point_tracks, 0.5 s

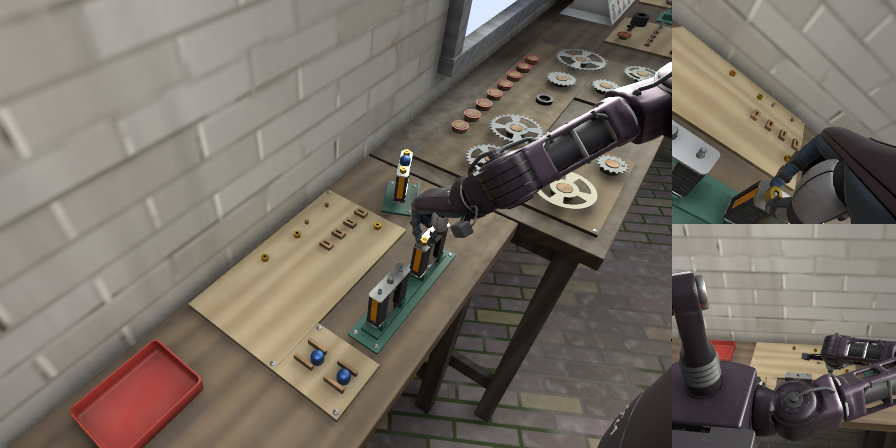R 150 23 780, -1 71 70, -68 -52 52, 2, tips 11 29 105, 16 49 107, 5 38 59, -8 35 52, -18 34 47. Base. Camera 1536, 1 -71 -70
0: (435.9, 181.4, 0.696)
1: (429.5, 240.3, 0.775)
2: (419.4, 233.4, 0.786)
3: (0.011, 0.029, 0.105)
4: (0.016, 0.049, 0.107)
5: (0.005, 0.038, 0.059)
6: (-0.008, 0.035, 0.052)
7: (-0.018, 0.034, 0.047)
base: (0.000, 0.000, 0.000)

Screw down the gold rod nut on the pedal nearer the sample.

0: (436.0, 181.5, 0.696)
1: (431.2, 241.5, 0.773)
2: (417.9, 232.4, 0.788)
3: (0.016, 0.025, 0.105)
4: (0.013, 0.053, 0.106)
6: (-0.009, 0.035, 0.052)
